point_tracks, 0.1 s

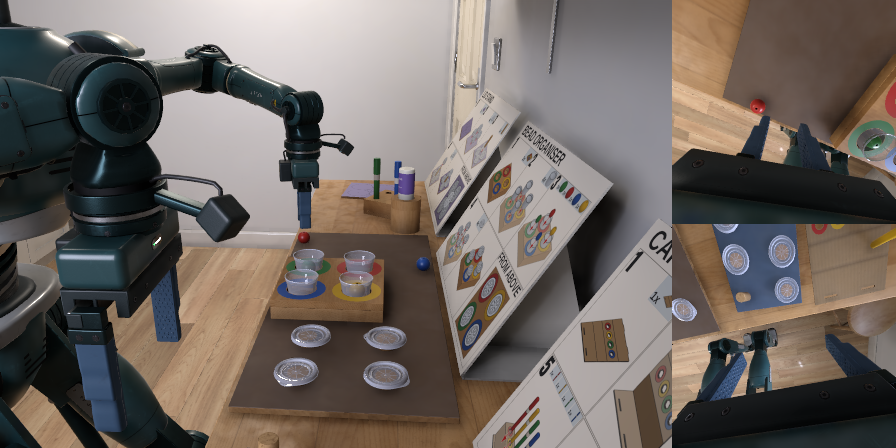R -154 113 470, 1 94 34, -7 34 -94, 110. L -61 -11 1134, 0 95 32, 14 32 -94, 39. Base. Camera 1240, 0 -94 -33
0: (121.1, 222.7, 0.430)
1: (168.8, 324.0, 0.531)
2: (105.9, 417.1, 0.409)
10: (302.3, 155.8, 1.096)
11: (304.7, 222.0, 1.107)
12: (301.9, 212.5, 1.162)
base: (0.000, 0.000, 0.000)

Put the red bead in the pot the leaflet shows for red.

0: (121.2, 222.6, 0.430)
1: (169.0, 324.0, 0.531)
2: (106.0, 417.0, 0.409)
10: (301.9, 159.5, 1.133)
11: (304.1, 223.5, 1.145)
12: (301.5, 214.1, 1.200)
